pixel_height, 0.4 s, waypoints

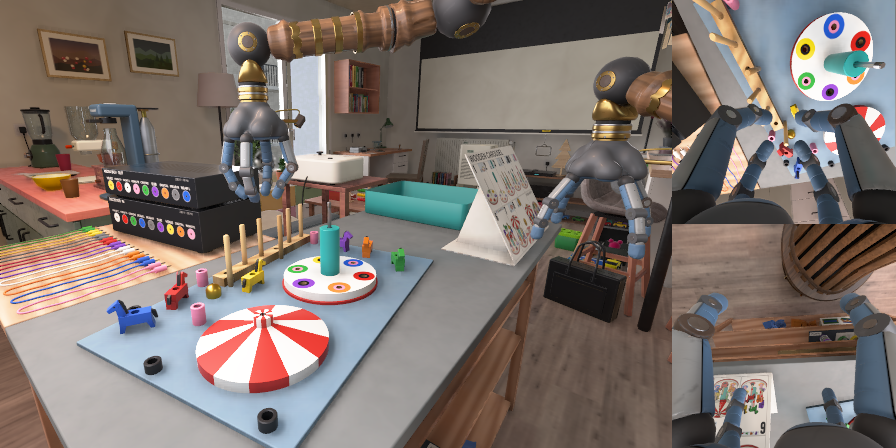R 516 216 682, 0 100 0, -100 0 -3, 195, tips 0 -110 179, 109 0 179, 0 109 179, -109 0 179. L -163 142 745, 1 100 -1, 99 -1 -11, 51, tips 0 35 179, 36 0 179, 0 -36 179, -36 0 179. Base. Camera 346, 0 28 96, 100 0 0

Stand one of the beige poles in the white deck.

R590230130 L239211154501505501499t500500500i500500500m500500500r500500500 B500500500
